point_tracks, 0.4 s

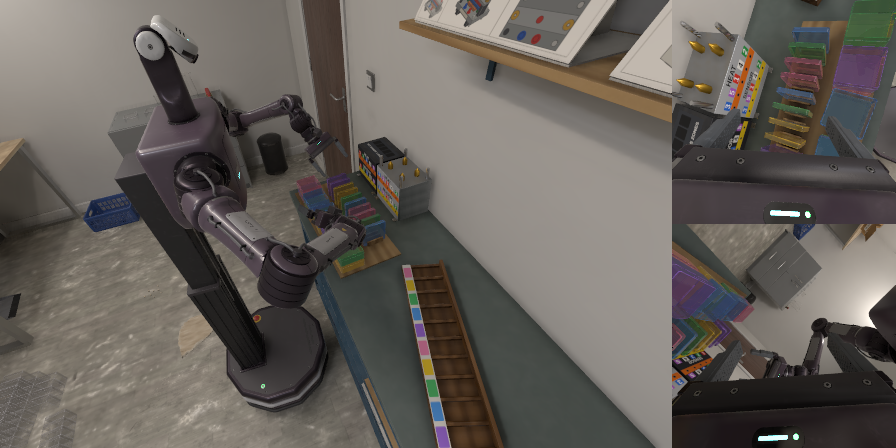R -66 -38 1042, -53 -31 78, -77 -20 -60, 110. L -7 -243 1256, 62 71 33, -74 67 -8, 110. Base. Camera 943, -10 -73 -68
0: (334.4, 222.9, 0.947)
1: (330.5, 215.7, 1.081)
2: (299.1, 207.3, 1.002)
10: (314.4, 139.4, 1.216)
11: (321.4, 173.8, 1.251)
12: (345.0, 152.7, 1.261)
base: (0.000, 0.000, 0.000)

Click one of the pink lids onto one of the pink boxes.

0: (335.5, 224.2, 0.952)
1: (332.0, 216.3, 1.085)
2: (301.5, 206.1, 1.007)
10: (316.0, 140.8, 1.217)
11: (322.0, 175.3, 1.252)
12: (346.1, 155.0, 1.264)
